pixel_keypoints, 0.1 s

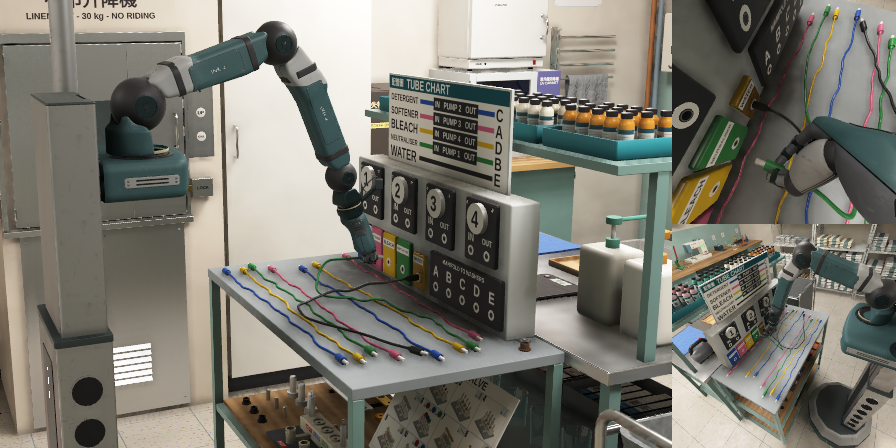R 85 80 2415, 17 51 85, 21 82 -53, 2, tips 19 35 124, 17 59 125, 7 45 62. Camera 707, 0 -98 -22

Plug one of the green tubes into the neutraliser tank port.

R534525503540557502542564504t501526489i504474487m500500500
